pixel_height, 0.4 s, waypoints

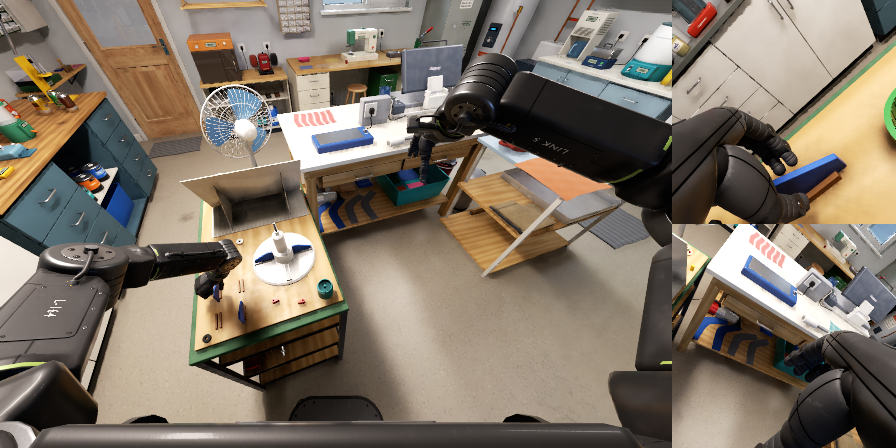R 182 289 430, 0 100 0, 0 0 100, 81, tips 13 -10 103, 18 89 104, 3 89 105, -11 90 102, -24 88 86. L -404 706 327, 0 100 0, 95 0 33, 24, tips 12 -21 104, 20 -57 105, 5 -58 105, -8 -34 55, -18 -33 50. Base. Head 0 49. Camera 756, 0 75 66, 100 0 0

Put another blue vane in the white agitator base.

R416164466500500500500 L214289048500502500493t500495500i500505500m500504500r500500500l500500500 B500500500 E500500
